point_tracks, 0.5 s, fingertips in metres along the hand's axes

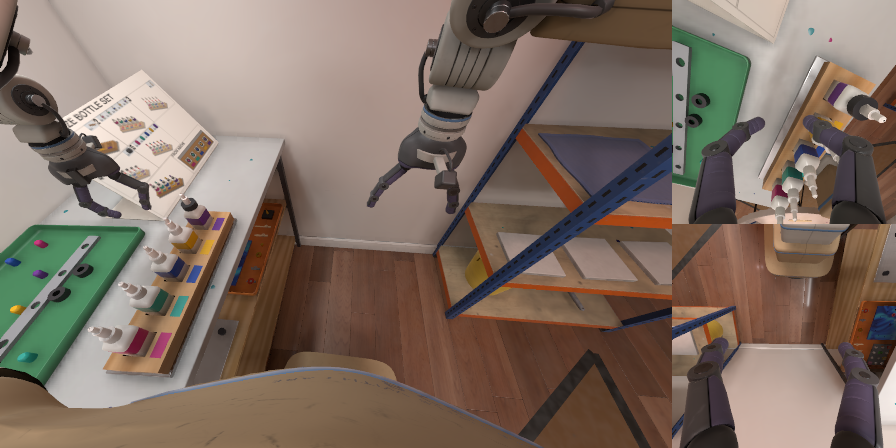R 141 -37 421, 0 62 79, -99 -9 7, 126, tips 0 -74 146, 0 74 147. L -468 -35 509, 1 61 79, 93 -30 23, 44, tips 0 30 146, 0 -30 147. Base. Camera 1377, 0 -61 -79
0: (431.6, 147.0, 0.327)
1: (449.9, 206.4, 0.416)
2: (370.9, 200.3, 0.426)
3 thumb: (0.000, -0.074, 0.146)
4 index: (0.000, 0.074, 0.147)
10: (81.3, 164.6, 0.414)
11: (144.8, 203.8, 0.516)
12: (112.7, 211.9, 0.502)
13 thumb: (0.000, 0.030, 0.146)
14 index: (0.000, -0.030, 0.147)
base: (0.000, 0.000, 0.000)

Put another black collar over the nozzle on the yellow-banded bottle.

0: (431.8, 147.1, 0.326)
1: (450.0, 206.5, 0.416)
2: (371.0, 200.3, 0.426)
10: (38.2, 208.2, 0.435)
11: (105.1, 232.1, 0.547)
12: (76.4, 252.5, 0.512)
